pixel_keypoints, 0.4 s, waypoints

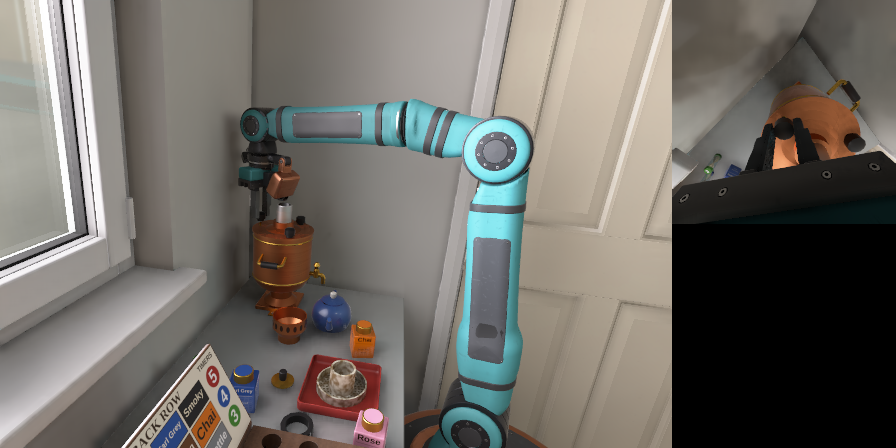R -198 -31 1047, -8 95 30, 62 -19 76, 25. Camera 558, 8 -95 -30

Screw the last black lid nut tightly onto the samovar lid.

R425419503422487512427486494
